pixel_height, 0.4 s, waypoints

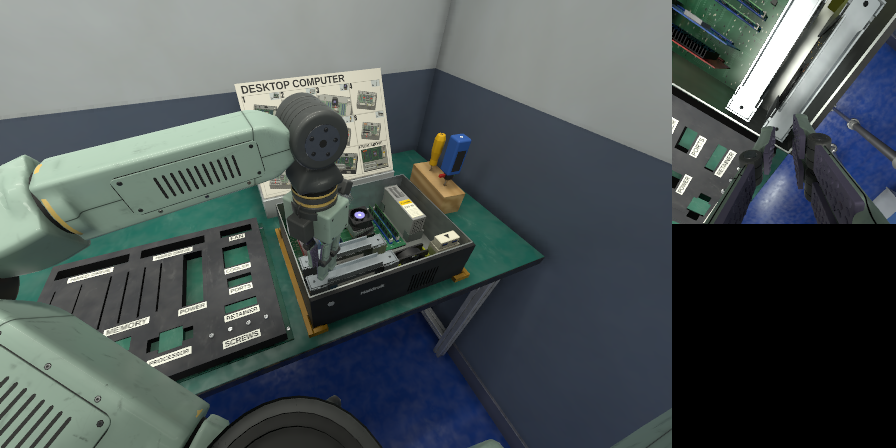R -29 381 297, 0 100 0, 82 0 -57, 18. Base. Camera 513, 0 69 72, 100 0 0

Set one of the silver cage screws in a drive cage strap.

R291274122499450500500 B500500500
